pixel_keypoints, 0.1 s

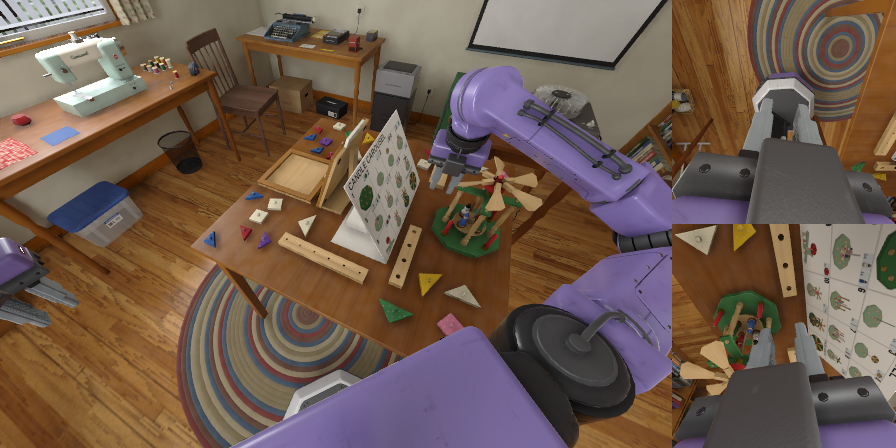R 243 -91 550, 8 49 87, -90 -34 27, 26. L -443 131 378, 0 62 78, 61 -63 49, 27. Base. Camera 1428, 0 -62 -79

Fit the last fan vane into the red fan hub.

done
